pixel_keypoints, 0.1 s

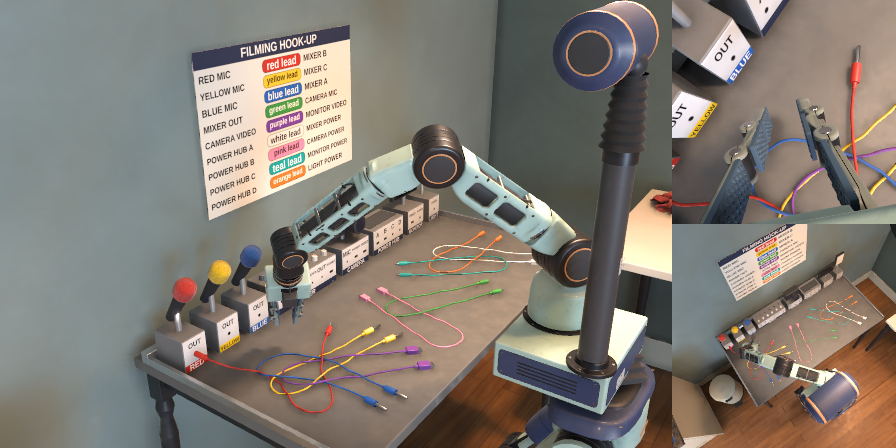R -117 215 1581, -8 60 80, 98 -8 16, 32. Base. Camera 899, -3 -92 -39

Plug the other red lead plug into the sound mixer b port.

R465588518459627520479627514 B500500500
